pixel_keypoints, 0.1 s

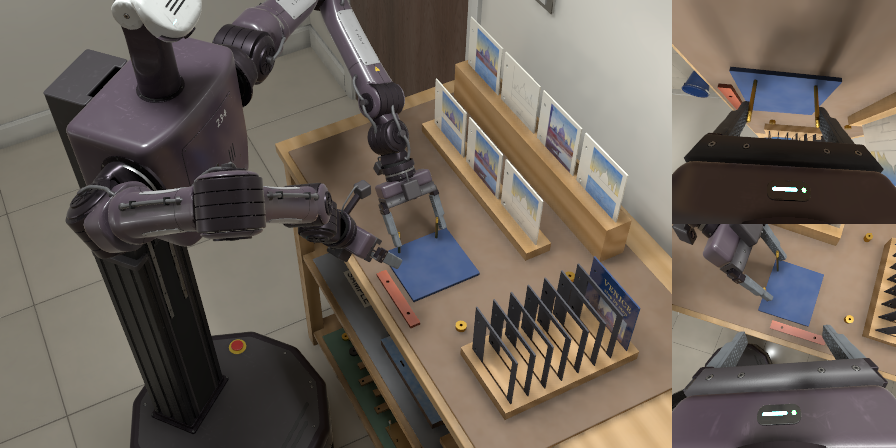R 70 47 1760, 49 27 83, 72 42 -56, 110. L 173 17 1900, 32 93 17, 90 -35 25, 95. Base. Camera 1498, -6 -67 -74

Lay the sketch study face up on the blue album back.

R505511500 L560432499602495501558526499 B500500500
